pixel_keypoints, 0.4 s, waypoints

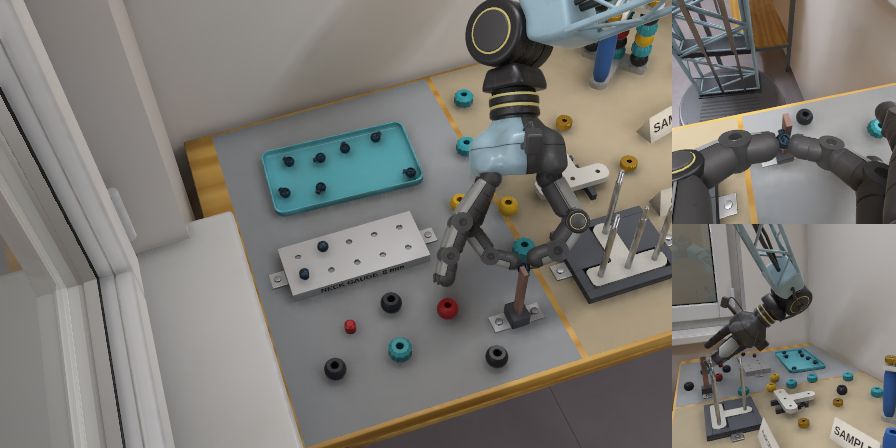R 224 50 1016, 5 100 -4, -100 5 6, 7, tips 0 -17 158, 30 94 177, 0 14 161, -30 95 176. Base. Camera 1715, -8 -62 -78

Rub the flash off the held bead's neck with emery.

R678431519691578519675578518t500510494i500500500m500483490r500500500 B500500500
